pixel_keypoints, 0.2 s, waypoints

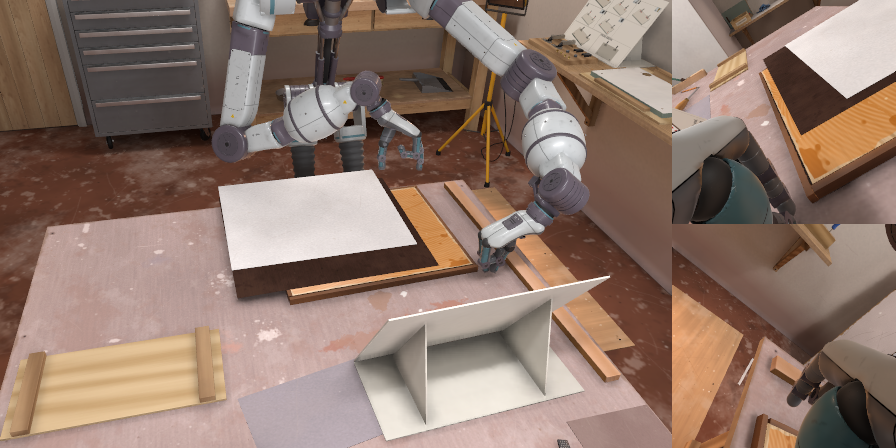R 192 -177 1702, -3 93 37, 100 1 5, 60, tips 21 3 153, 21 114 155, 8 54 93. L 376 104 1401, -7 79 61, 96 -12 27, 0, tips 21 -49 152, 26 -65 155, 9 -54 85. Base. Camera 1678, 2 -82 -57

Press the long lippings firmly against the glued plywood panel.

R566350500551409500575410500t500504500i500496500m500500500 L657508494650561499640565497t500497499i501502499m500500500 B500500500
